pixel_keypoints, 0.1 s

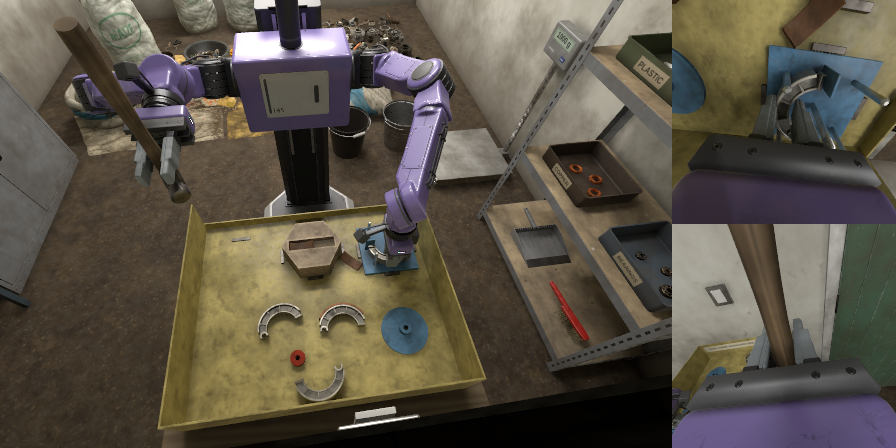R -284 -78 506, 13 89 -43, -99 11 -8, 26. L 138 82 807, 0 57 82, -8 -82 57, 24. Base. Camera 756, 0 -56 -83

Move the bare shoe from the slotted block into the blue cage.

R327338499332422498308425500 L561509506552543497554553514 B500500500
